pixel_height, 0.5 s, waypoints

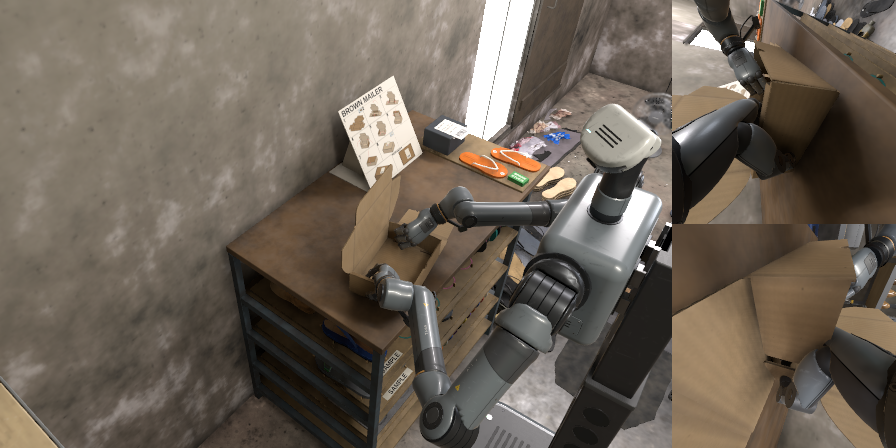R 184 1228 1263, -64 62 46, -54 6 -84, 0, tips 14 31 108, 24 45 103, 6 45 64, -14 44 56. L 96 1216 1045, -53 78 34, -49 4 -87, 21, tips 17 -31 122, 25 -67 123, 6 -69 123, -15 -69 121. Base. Camera 1249, 0 68 73, 100 0 0

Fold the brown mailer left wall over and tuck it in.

R396238014500499501500t506519490i499492496m500500500r500499500 L369290031500500502479t500483495i499512498m500508499r500505500 B500500500
